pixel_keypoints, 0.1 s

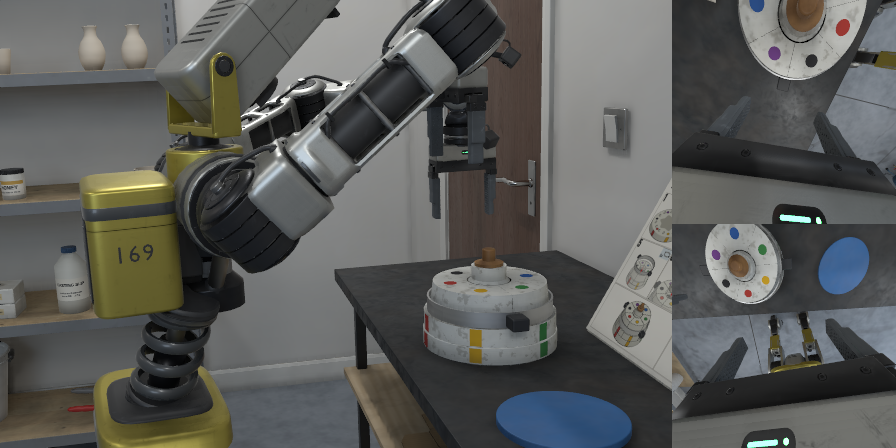R 175 -107 1119, 4 98 20, 33 17 -93, 110. L 230 -26 1379, 5 98 20, -98 8 -17, 89. Base. Camera 464, -4 -98 -20

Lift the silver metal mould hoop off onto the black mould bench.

R616267500 L625411506603511507647504504 B500500500
